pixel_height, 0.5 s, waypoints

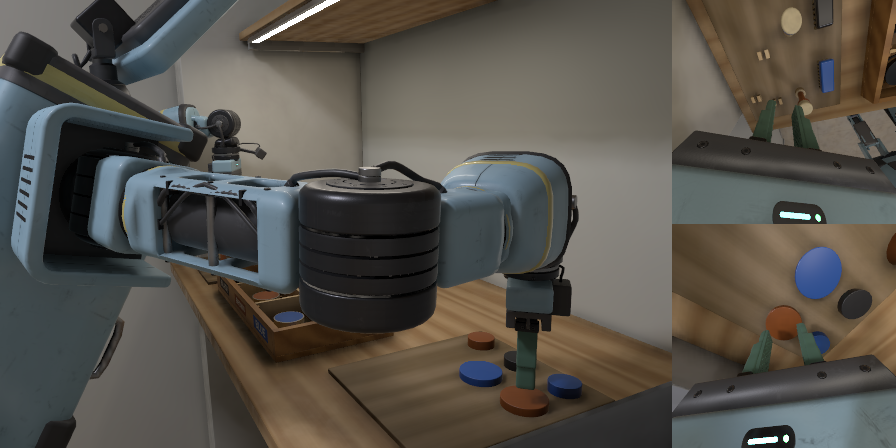R 220 303 583, 0 100 0, 34 0 94, 36. L -276 203 1299, 0 100 0, -3 0 -100, 24. Base. Camera 358, -1 19 98, 100 4 0

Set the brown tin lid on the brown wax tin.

R524376044500500500534 L229206154 B500500500
